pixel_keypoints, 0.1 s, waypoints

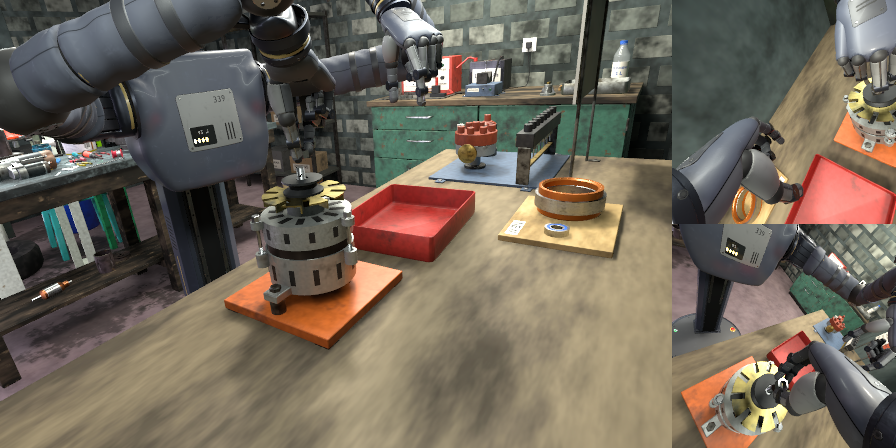R -51 -102 578, 9 92 37, 15 -38 91, 12, tips 14 34 124, 24 59 125, 5 62 125, -11 43 56, -22 42 51. L 115 -207 681, 9 92 37, -40 -31 86, 45, tips 15 -6 125, 15 -87 125, 6 -44 74, -10 -40 66, -21 -39 60. Camera 345, -9 -92 -37

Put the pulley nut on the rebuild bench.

R449242494459384504463380486t501516495i499493498m500491497r501499500l500500500 L567186501559307499581310499t500500500i500500500m500500500r500499500l501500500
